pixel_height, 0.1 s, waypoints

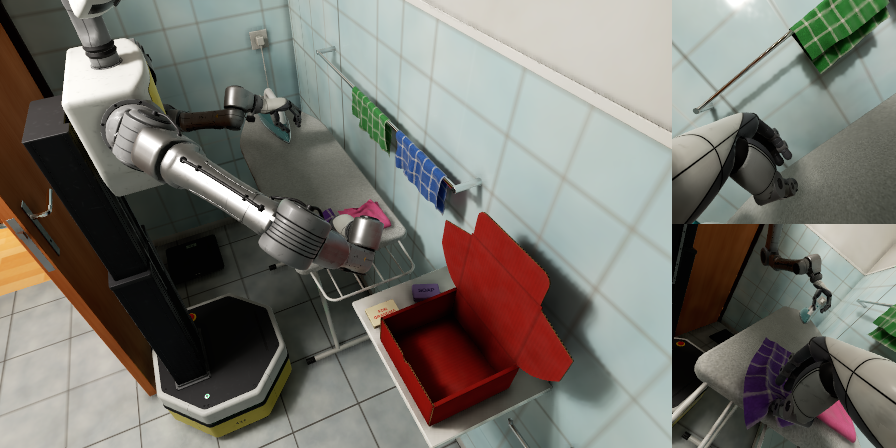R -43 935 867, -9 98 18, -40 -20 89, 20, tips 16 32 134, 25 69 135, 7 69 135, -11 70 131. L -210 840 1386, 34 93 15, -86 37 -36, 27, tips 15 -29 134, 25 -72 135, 7 -72 135, -11 -73 131. Base. Camera 999, -4 70 71, 100 6 0

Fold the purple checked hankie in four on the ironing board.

R338244065500500500507t500497500i500503500m500503500r500503500 L291125159500500500501t500500500m500500500r500500500 B500501500
